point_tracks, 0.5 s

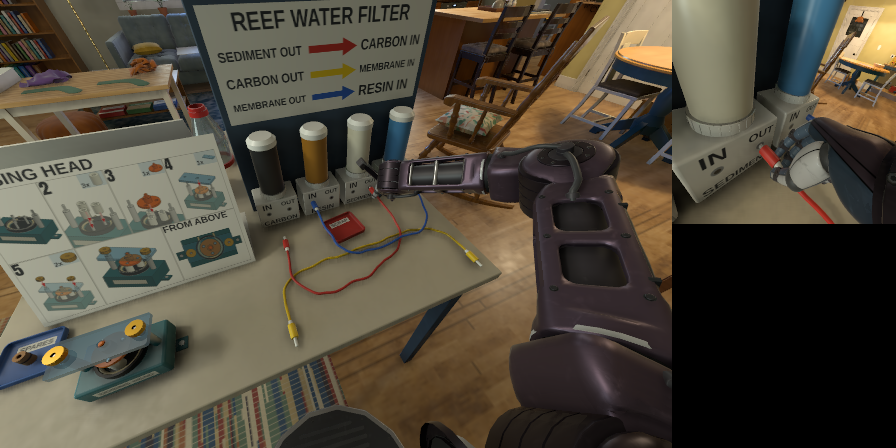R 119 -87 705, -33 40 86, 68 -53 51, 6, tips 12 30 104, 20 54 105, 5 43 106, -8 33 54, -18 33 49. Base. Camera 498, 0 -69 -72
0: (398.7, 169.1, 0.603)
1: (373.2, 195.4, 0.699)
2: (378.5, 191.3, 0.712)
3: (0.012, 0.030, 0.104)
4: (0.020, 0.054, 0.105)
5: (0.005, 0.043, 0.106)
6: (-0.008, 0.033, 0.054)
7: (-0.018, 0.033, 0.049)
base: (0.000, 0.000, 0.000)

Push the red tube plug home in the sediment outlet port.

0: (398.0, 168.7, 0.605)
1: (373.3, 194.5, 0.702)
2: (377.3, 191.3, 0.713)
3: (0.014, 0.048, 0.097)
4: (0.019, 0.047, 0.103)
5: (0.004, 0.034, 0.101)
6: (-0.008, 0.034, 0.050)
7: (-0.017, 0.033, 0.046)
